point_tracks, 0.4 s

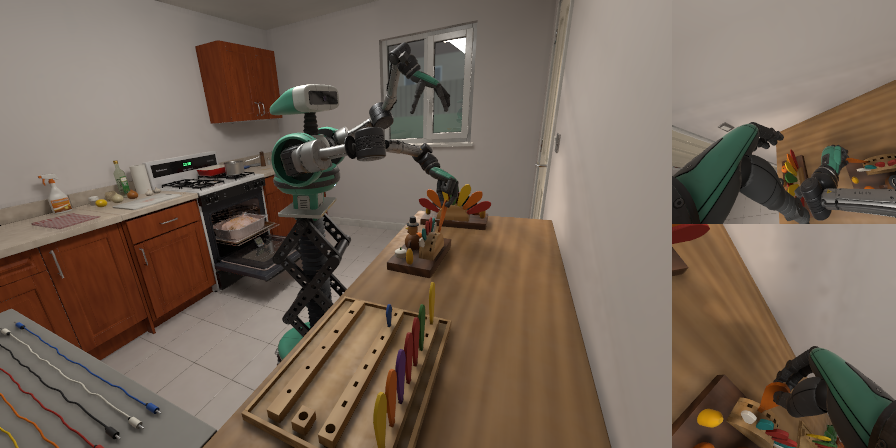R 409 -77 1166, -14 99 -10, 86 7 -50, 0, tips 16 39 125, 25 55 125, 5 53 126, -10 43 56, -22 42 50. L 340 -418 1139, 8 94 33, -97 -1 25, 96, tips 15 12 123, 21 -106 124, 4 -106 125, -13 -107 122, -28 -104 102. Base. Camera 1402, -8 -94 -33
0: (447.7, 171.3, 1.178)
1: (441.7, 202.3, 1.171)
2: (447.3, 202.5, 1.161)
3: (0.016, 0.039, 0.125)
4: (0.025, 0.055, 0.125)
5: (0.005, 0.053, 0.126)
6: (-0.010, 0.043, 0.056)
7: (-0.022, 0.042, 0.050)
10: (428.8, 72.1, 1.100)
11: (411.8, 109.6, 1.154)
12: (444.9, 106.9, 1.124)
13: (0.015, 0.012, 0.123)
14: (0.021, -0.106, 0.124)
15: (0.004, -0.106, 0.125)
16: (-0.013, -0.107, 0.122)
17: (-0.028, -0.104, 0.102)
base: (0.000, 0.000, 0.000)

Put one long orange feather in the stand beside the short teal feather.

0: (447.4, 173.1, 1.177)
1: (441.5, 204.1, 1.168)
2: (447.1, 204.3, 1.159)
3: (0.016, 0.066, 0.113)
4: (0.022, 0.044, 0.121)
5: (0.005, 0.040, 0.119)
7: (-0.021, 0.041, 0.051)
10: (428.8, 72.1, 1.099)
11: (411.7, 109.6, 1.153)
12: (444.9, 106.9, 1.124)
